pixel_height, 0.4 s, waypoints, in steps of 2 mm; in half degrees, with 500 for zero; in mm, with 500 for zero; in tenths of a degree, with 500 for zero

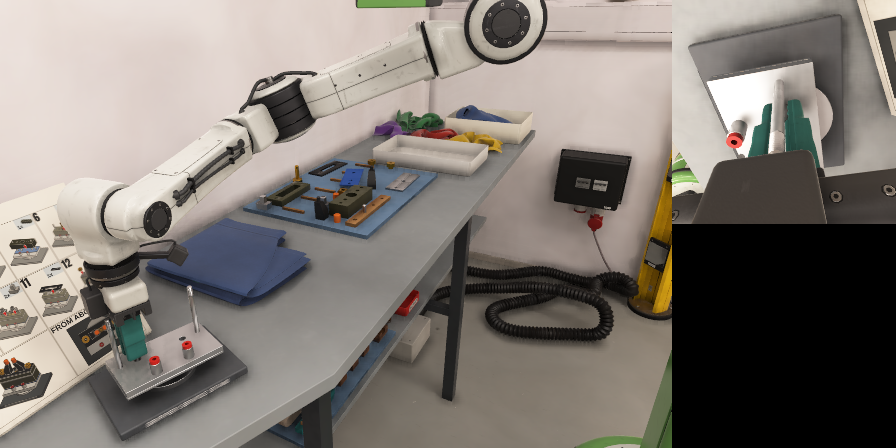R -315 467 586, 0 100 0, -65 0 76, 9. Base. Camera 1397, -1 42 91, 100 3 0

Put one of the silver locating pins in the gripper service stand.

R134350461500500500514
